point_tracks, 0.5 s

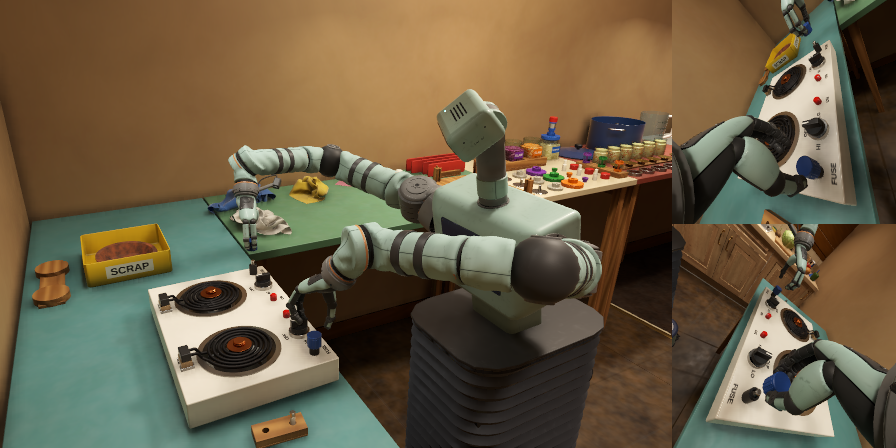R -210 46 1260, -1 93 37, 6 37 -93, 20, tips 13 23 104, 20 55 105, 5 56 104. L -41 182 957, -2 93 38, 93 16 -35, 42, tips 13 -12 104, 20 -67 105, 5 -67 105. Base. Camera 663, 1 -93 -37
0: (247.8, 195.7, 1.215)
1: (251.4, 238.2, 1.278)
2: (249.9, 244.7, 1.241)
3: (0.013, 0.023, 0.104)
4: (0.020, 0.055, 0.105)
5: (0.005, 0.056, 0.104)
10: (313.1, 262.2, 0.912)
11: (328.1, 322.8, 0.946)
12: (298.5, 315.5, 0.968)
13: (0.013, -0.012, 0.104)
14: (0.020, -0.067, 0.105)
15: (0.005, -0.067, 0.105)
base: (0.000, 0.000, 0.000)

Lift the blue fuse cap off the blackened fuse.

0: (248.0, 195.5, 1.215)
1: (251.3, 239.2, 1.271)
2: (250.3, 243.3, 1.248)
3: (0.014, 0.039, 0.099)
4: (0.019, 0.045, 0.102)
5: (0.005, 0.048, 0.102)
10: (313.3, 262.1, 0.912)
11: (337.7, 324.9, 0.940)
12: (289.8, 313.3, 0.975)
13: (0.012, 0.008, 0.104)
14: (0.018, -0.087, 0.105)
15: (0.004, -0.086, 0.106)
